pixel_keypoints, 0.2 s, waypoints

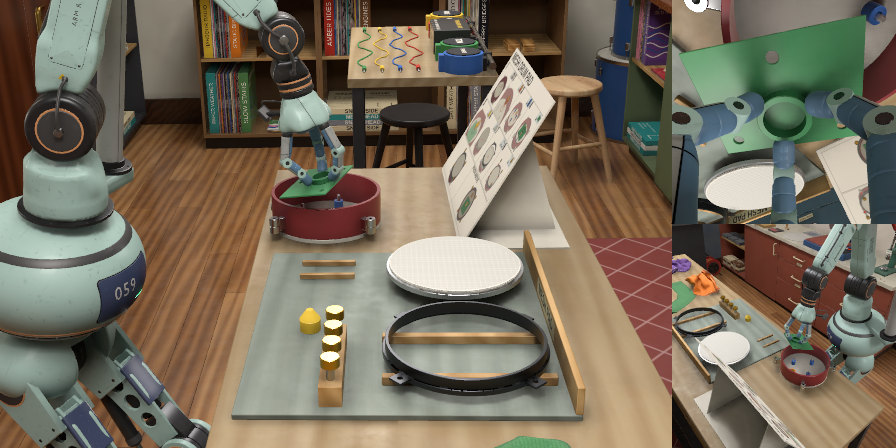R -28 -90 1700, 25 89 38, 88 -37 28, 35, tips 0 -25 146, 23 13 146, -23 13 146. Base. Camera 1538, -3 -92 -38

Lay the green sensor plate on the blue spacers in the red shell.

R474325518475425518495414519t500511496i485492493m515491493
